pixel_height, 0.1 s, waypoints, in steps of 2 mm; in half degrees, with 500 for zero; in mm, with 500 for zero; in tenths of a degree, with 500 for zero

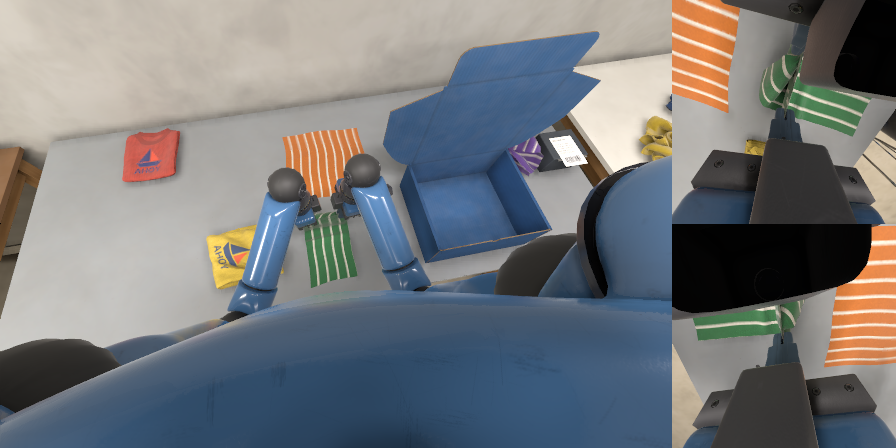R 20 700 342, -16 99 5, -29 -10 95, 2. L -74 702 318, 12 99 10, 30 6 -95, 2. Base. Camera 1594, 0 92 40, 100 0 0

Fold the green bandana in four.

R346224447500500500501 L308232446500500500501 B500501500
